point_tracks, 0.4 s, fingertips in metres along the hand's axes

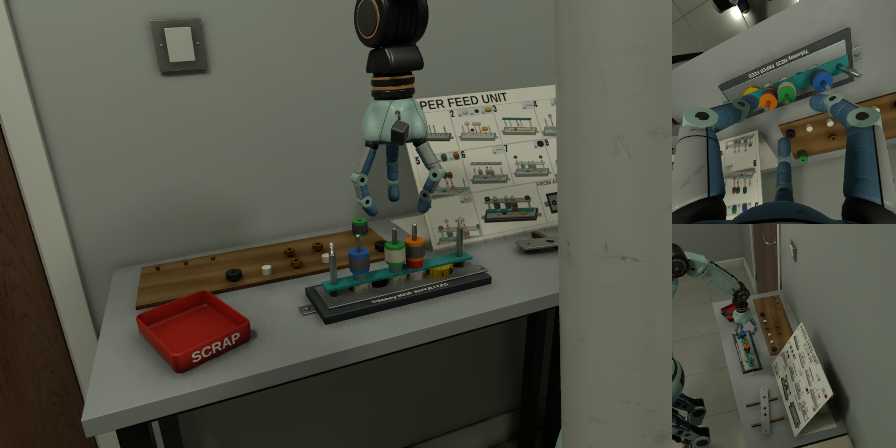R 90 -35 701, 7 94 34, -84 -12 52, 66, tips 0 -41 147, 36 21 147, -35 21 147. Base. Camera 357, -7 -94 -34
0: (392.9, 117.8, 0.660)
1: (422.8, 202.5, 0.678)
2: (369.8, 196.8, 0.723)
3 thumb: (0.000, -0.041, 0.147)
4 index: (0.036, 0.021, 0.147)
5 middle: (-0.035, 0.021, 0.147)
base: (0.000, 0.000, 0.000)

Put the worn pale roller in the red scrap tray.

0: (390.3, 132.9, 0.665)
1: (420.1, 216.3, 0.685)
2: (367.4, 210.3, 0.727)
4 index: (0.036, 0.020, 0.147)
